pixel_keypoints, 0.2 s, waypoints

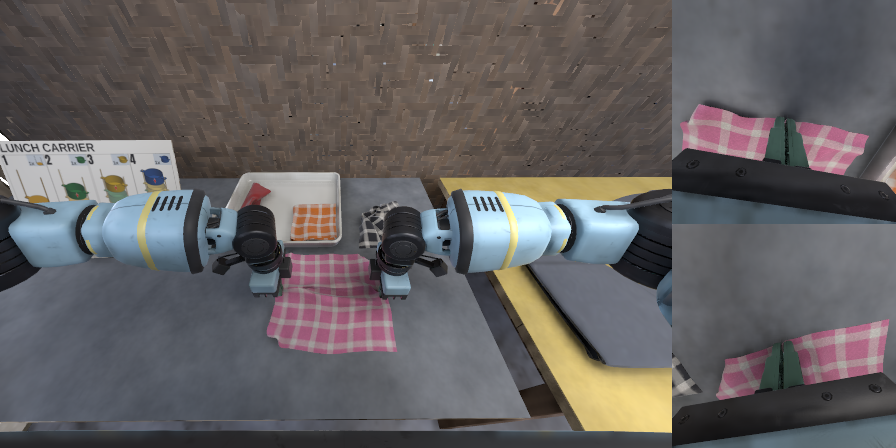R 114 161 533, -1 69 72, 0 72 -69, 2. L -139 157 536, 0 69 72, -1 -72 69, 2. Base. Head 0 46. Camera 1307, 0 -70 -72

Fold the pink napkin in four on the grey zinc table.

R559552473548589482549606471 L427550471439590471438599480
